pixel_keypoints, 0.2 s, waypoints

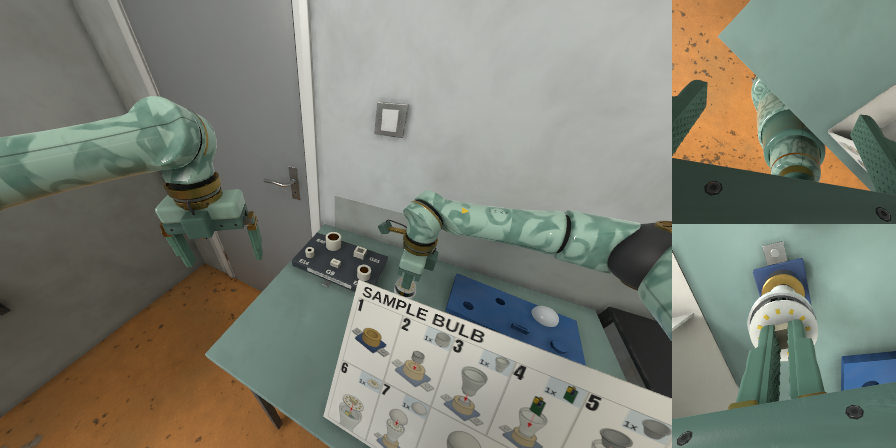R 180 146 568, 0 80 60, 46 -54 71, 8. L -203 57 408, 0 80 60, 99 -9 11, 110. Base. Camera 589, 0 -80 -60

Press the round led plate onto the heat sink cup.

R580532499569588504571580494 L364460500 B500500500
